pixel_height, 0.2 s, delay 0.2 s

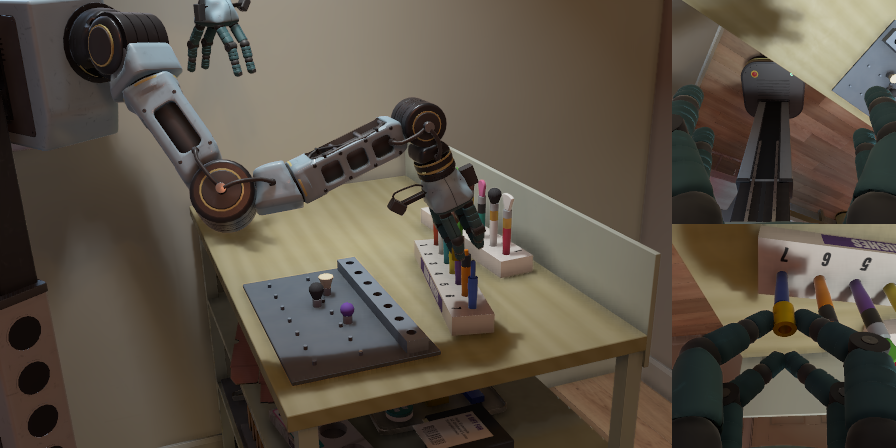R 187 462 1128, 35 94 8, -21 0 98, 10, tips 18 -13 131, 19 14 132, -19 6 130, -19 -5 130. L -239 221 1524, 0 100 0, 78 0 -62, 112, tips 19 66 131, 19 -66 131, -19 -66 131, -19 66 131. Base. Camera 610, -2 35 94, 100 5 0

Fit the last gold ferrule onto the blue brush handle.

R483240151500499499490t500508497i500487495m500491496r500509495 L220065389500500500500
